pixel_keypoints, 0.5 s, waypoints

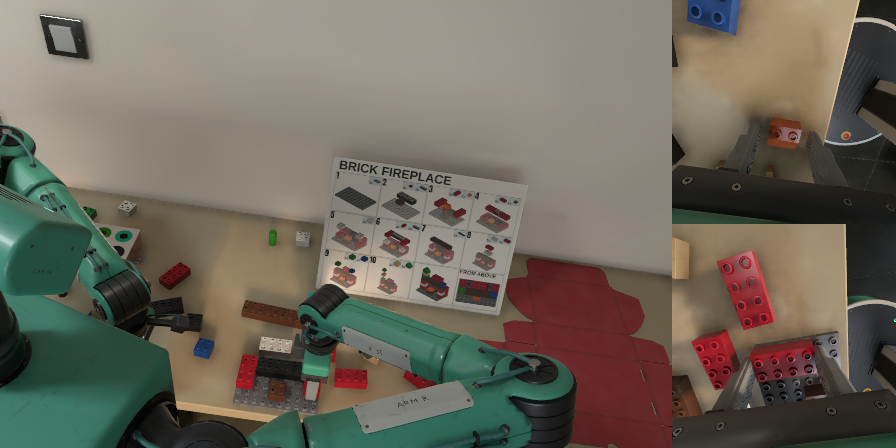R -43 296 1123, -12 72 68, -9 68 -73, 62. L -377 272 1108, -11 72 68, -15 66 -73, 50. Base. Camera 1012, 11 -72 -68

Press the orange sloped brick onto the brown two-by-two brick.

R483674501479704497474752504 L295654500301718517305705484 B500500500
